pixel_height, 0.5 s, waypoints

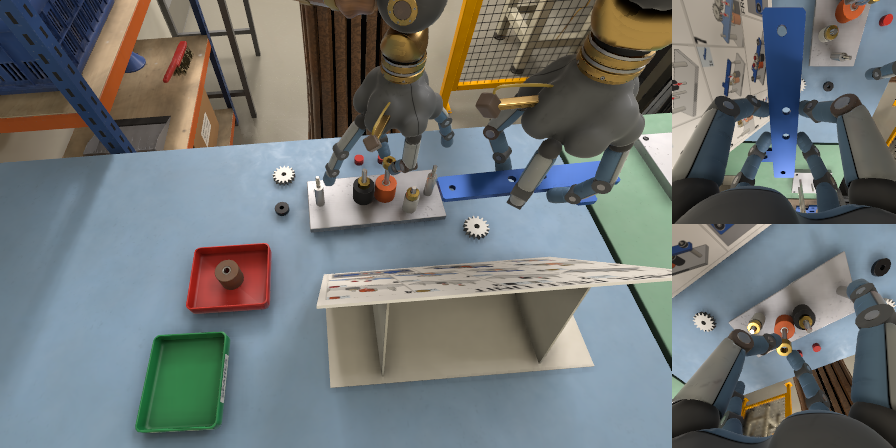R 81 504 446, 0 100 0, -36 0 93, 18, tips 0 -18 179, 116 0 177, 0 19 179, -116 0 177. L 265 421 330, 0 100 0, -77 0 63, 55, tips 0 38 179, 37 -1 178, 1 -37 178, -37 1 178. Base. Camera 630, -3 85 52, 100 3 0

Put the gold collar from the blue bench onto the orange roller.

R388161118500500501486t500508496i500500500m500488494r500500500 L530177210500500500485t501490496i487509495m492513495r511491496 B500500500
